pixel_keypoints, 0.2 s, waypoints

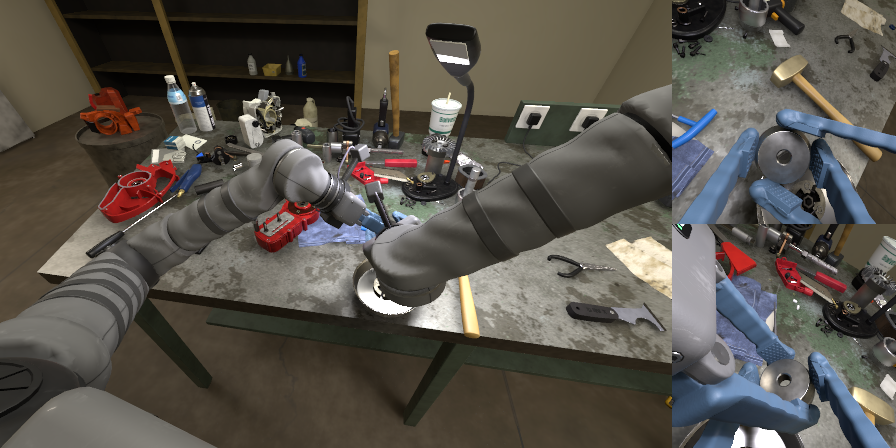R 103 9 590, 6 -16 98, 83 -53 -14, 50. L 108 13 595, 71 39 58, 40 46 -79, 52. Camera 532, 0 -73 -68

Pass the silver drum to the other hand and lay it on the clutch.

R556524500530521502566487498 L511471500558518506542497494
